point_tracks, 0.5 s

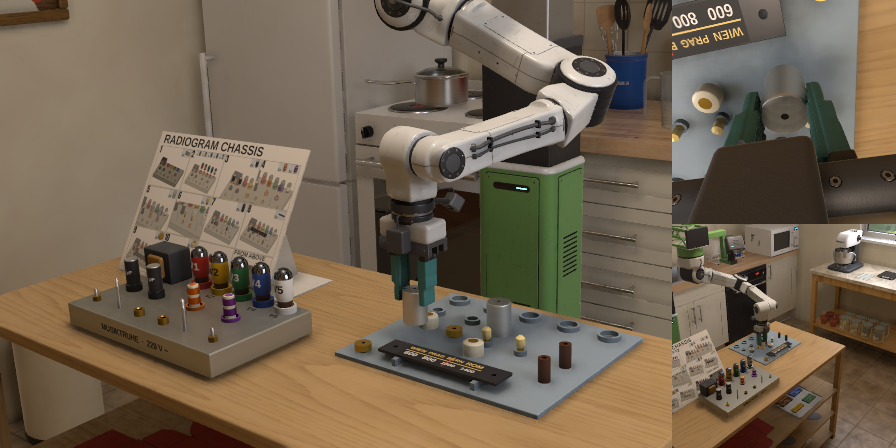R 122 109 1488, 5 96 27, -74 -15 66, 38. Base. Camera 608, -5 -96 -27
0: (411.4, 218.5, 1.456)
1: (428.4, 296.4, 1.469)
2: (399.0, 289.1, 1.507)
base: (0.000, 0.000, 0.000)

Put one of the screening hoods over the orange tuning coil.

0: (335.3, 168.5, 1.466)
1: (350.5, 245.7, 1.483)
2: (327.8, 240.7, 1.515)
